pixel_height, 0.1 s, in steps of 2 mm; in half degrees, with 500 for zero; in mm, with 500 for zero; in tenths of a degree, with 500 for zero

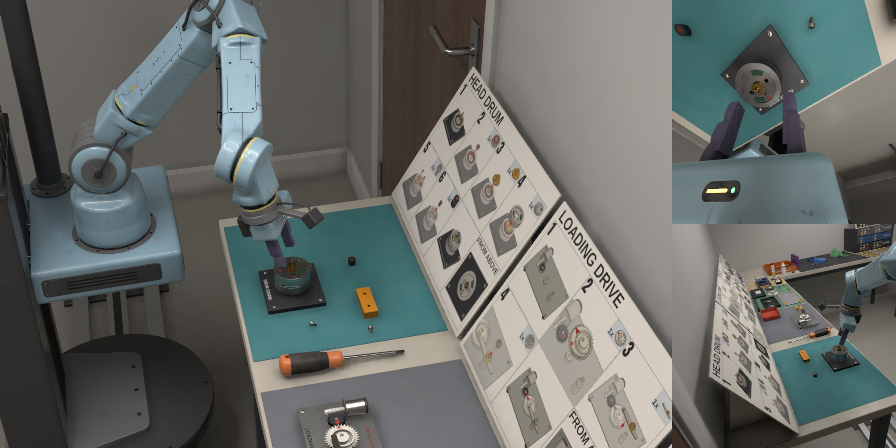R -112 1107 1390, 25 96 -7, -22 -1 -98, 48. Base. Camera 2006, -1 60 80, 100 2 0

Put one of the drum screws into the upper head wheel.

R283261448500456506470 B500500500
